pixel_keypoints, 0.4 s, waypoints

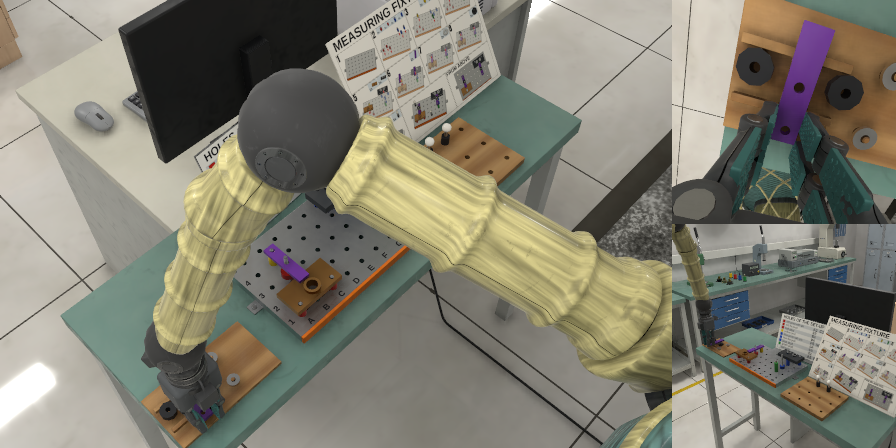R -221 309 1254, 3 62 79, 71 -57 42, 23. Camera 1212, -3 -61 -79

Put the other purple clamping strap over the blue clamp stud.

R414604525418666527426654519
